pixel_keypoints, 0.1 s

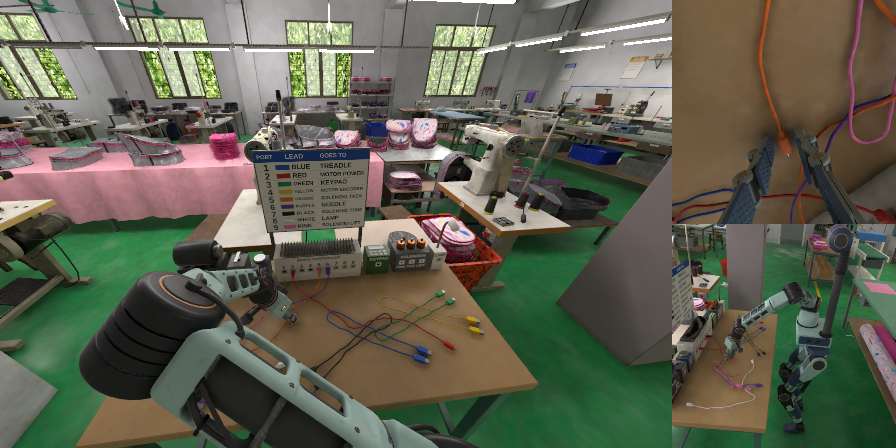R -165 328 788, 19 64 74, -83 -30 47, 30. Base. Head -6 32. Camera 723, 0 -85 -53

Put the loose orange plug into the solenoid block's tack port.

R439618499455640508450635490 B500500500 E500499
